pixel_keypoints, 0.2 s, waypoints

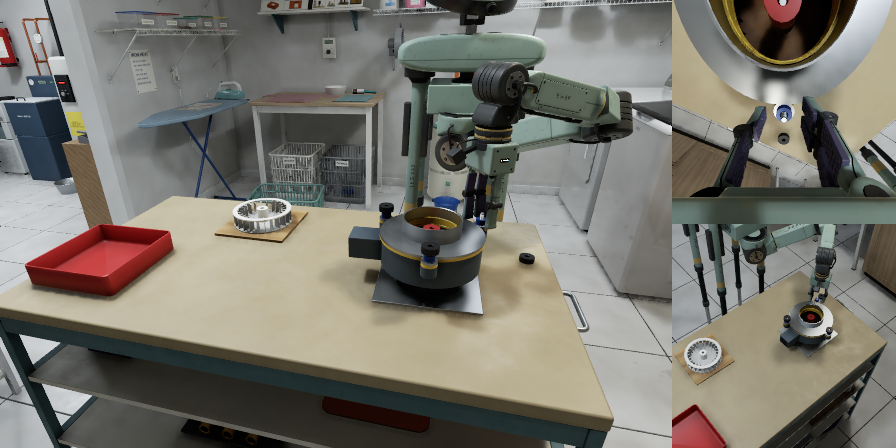R 289 -18 789, 3 91 42, -26 -40 88, 45. Base. Camera 456, -3 -91 -42

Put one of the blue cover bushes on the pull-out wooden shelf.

R652396500648489521640481480 B500500500
